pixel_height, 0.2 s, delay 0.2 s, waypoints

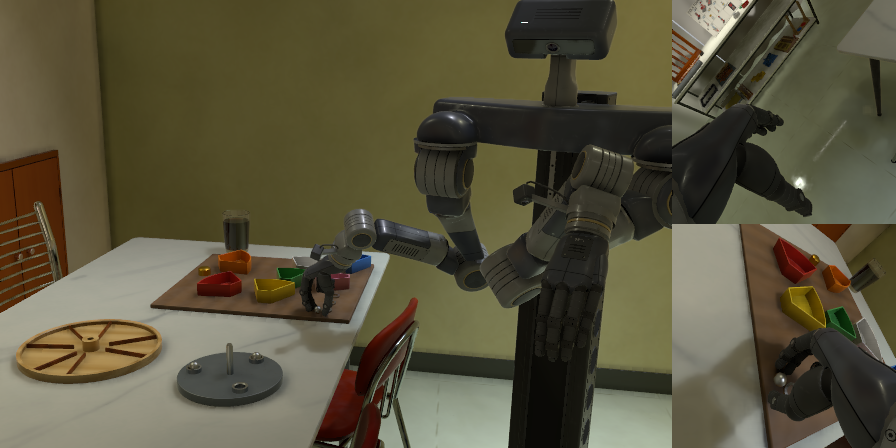R -35 599 1574, 0 100 0, -70 0 71, 29, tips 15 25 124, 24 68 125, 6 69 125, -10 40 66, -22 39 60. L 306 384 918, 0 100 0, 52 0 85, 96, tips 15 12 123, 21 -106 124, 4 -106 125, -12 -107 122, -28 -104 102. Base. Camera 627, 0 25 97, 100 -1 0

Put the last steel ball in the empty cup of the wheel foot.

R317307027501499500487t500508500i500495500m500493500r500500500l500501500 L556332243500501500500 B500499500
